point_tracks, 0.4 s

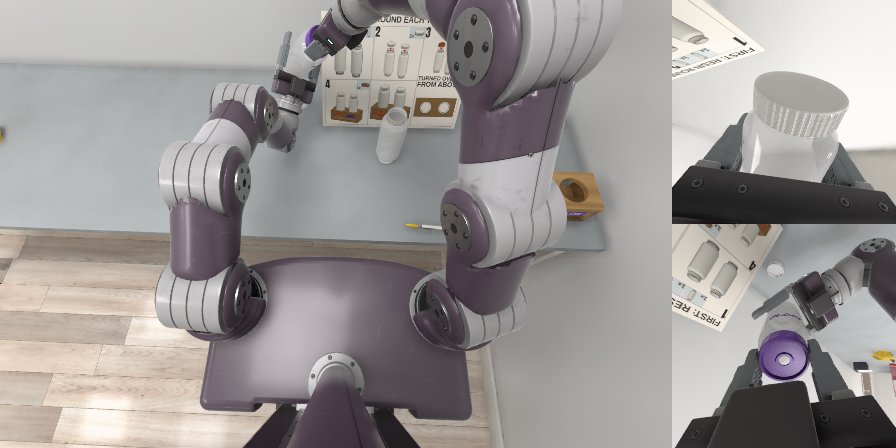R -32 -375 603, -42 -19 88, -52 85 -6, 55. L -77 -427 707, 29 -92 -27, -87 -14 -47, 70. Base. Head 2 68. Camera 769, 0 -37 -93
0: (346.5, 13.9, 0.497)
1: (329.1, 24.5, 0.606)
2: (309.8, 54.2, 0.601)
10: (290.2, 96.3, 0.739)
11: (284.7, 36.2, 0.686)
12: (319.6, 52.2, 0.729)
base: (0.000, 0.000, 0.000)
head: (0.035, 1.185)

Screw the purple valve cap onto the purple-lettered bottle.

0: (346.6, 14.1, 0.498)
1: (332.7, 33.6, 0.613)
2: (306.1, 43.8, 0.595)
10: (292.8, 97.6, 0.742)
11: (285.4, 38.7, 0.688)
12: (317.3, 50.2, 0.724)
